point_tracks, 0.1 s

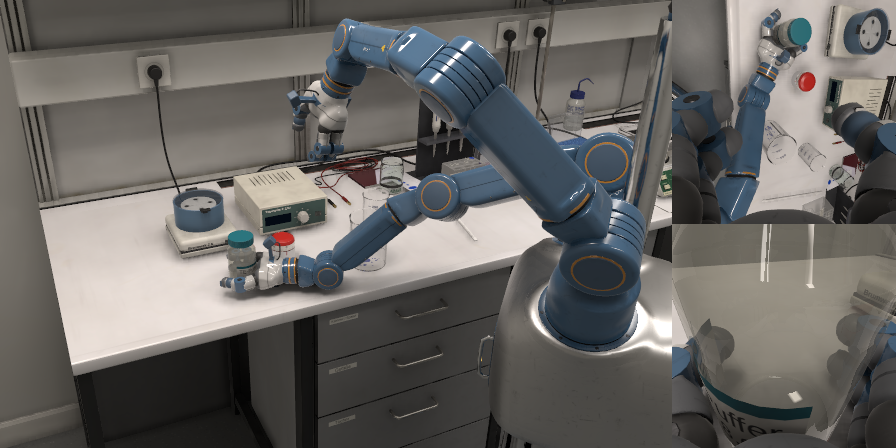R -233 109 1631, -100 3 6, 5 -45 89, 66, tips 0 -45 116, 15 43 118, -15 43 118. L -49 -166 1371, -40 67 62, -48 -73 49, 63, tips 0 44 116, 15 -42 117, -15 -42 117. Camera 882, 1 -89 -46
0: (285.1, 269.6, 1.623)
1: (229.5, 280.6, 1.593)
2: (236.1, 261.3, 1.669)
3: (0.000, -0.045, 0.116)
4: (0.015, 0.043, 0.118)
5: (-0.015, 0.043, 0.118)
10: (334.5, 86.8, 1.296)
11: (299.8, 121.9, 1.391)
12: (319.7, 151.2, 1.351)
13: (0.000, 0.044, 0.116)
14: (0.015, -0.042, 0.117)
15: (-0.015, -0.042, 0.117)

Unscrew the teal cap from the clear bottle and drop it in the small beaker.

0: (285.1, 269.6, 1.623)
1: (229.9, 279.7, 1.596)
2: (235.8, 262.1, 1.666)
3: (0.000, -0.041, 0.116)
4: (0.015, 0.038, 0.118)
5: (-0.015, 0.038, 0.118)
10: (334.5, 86.8, 1.296)
11: (299.7, 121.8, 1.391)
12: (319.8, 151.4, 1.350)
13: (0.000, 0.043, 0.116)
14: (0.015, -0.043, 0.117)
15: (-0.015, -0.043, 0.117)
